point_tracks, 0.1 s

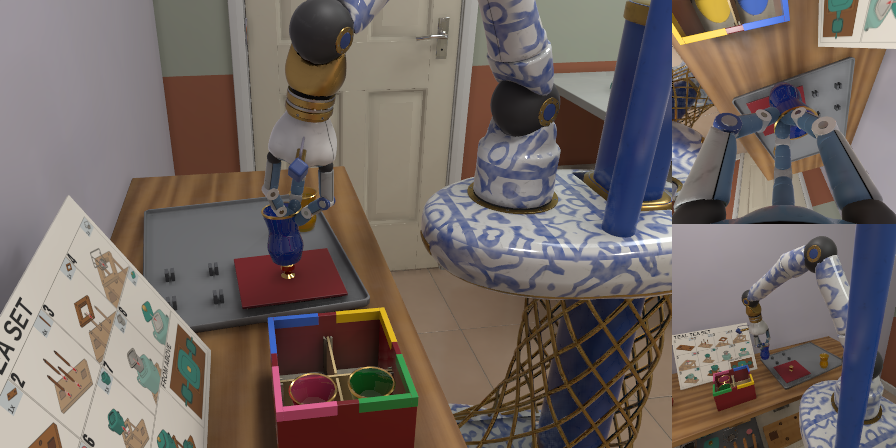R -60 -17 851, -17 82 55, -83 -42 36, 0, tips 0 -14 145, 5 0 145, -4 0 145. Base. Camera 584, 0 -89 -46
0: (304.1, 132.2, 0.785)
1: (297.2, 213.8, 0.847)
2: (285.5, 207.8, 0.855)
3: (0.000, -0.014, 0.145)
4: (0.005, 0.000, 0.145)
5: (-0.004, 0.000, 0.145)
base: (0.000, 0.000, 0.000)

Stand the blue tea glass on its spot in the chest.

0: (312.3, 154.0, 0.734)
1: (311.5, 243.1, 0.792)
2: (286.6, 228.6, 0.809)
3: (0.000, 0.005, 0.134)
4: (-0.022, -0.013, 0.123)
5: (0.022, -0.013, 0.122)
